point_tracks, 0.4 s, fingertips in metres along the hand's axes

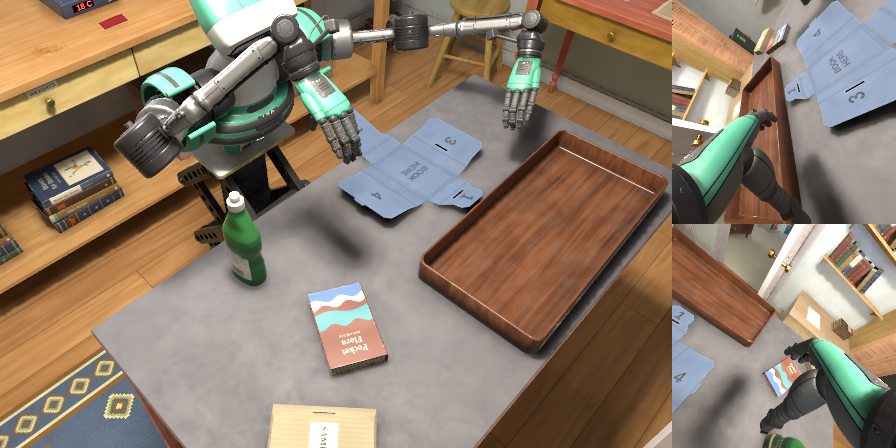R -4 -166 1089, 0 67 74, 72 51 -46, 96, tips 15 -12 123, 21 106 124, 4 106 125, -13 107 122, -28 104 102. L 471 -293 1461, 20 73 65, 46 -66 60, 96, tips 15 31 112, 21 -124 112, 4 -124 113, -13 -125 110, -29 -120 90. Base. Camera 1967, 0 -67 -74
0: (332.6, 84.8, 1.000)
1: (311.8, 124.6, 1.116)
2: (354.8, 151.0, 1.062)
3 thumb: (0.015, -0.012, 0.123)
4 index: (0.021, 0.106, 0.124)
5 middle: (0.004, 0.106, 0.125)
6 ring: (-0.013, 0.107, 0.122)
7 little: (-0.028, 0.104, 0.102)
10: (516.1, 68.9, 1.383)
11: (521.5, 99.2, 1.496)
12: (509.5, 123.0, 1.426)
13 thumb: (0.015, 0.031, 0.112)
14 index: (0.021, -0.124, 0.112)
15 middle: (0.004, -0.124, 0.113)
16 ring: (-0.013, -0.125, 0.110)
17 little: (-0.029, -0.120, 0.090)
base: (0.000, 0.000, 0.000)

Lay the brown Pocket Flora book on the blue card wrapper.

0: (332.5, 84.8, 1.000)
1: (311.8, 124.6, 1.116)
2: (354.8, 150.9, 1.062)
10: (516.1, 68.9, 1.383)
11: (521.5, 99.2, 1.496)
12: (509.5, 123.0, 1.427)
15 middle: (0.004, -0.125, 0.113)
17 little: (-0.029, -0.121, 0.089)
base: (-0.002, -0.015, -0.060)
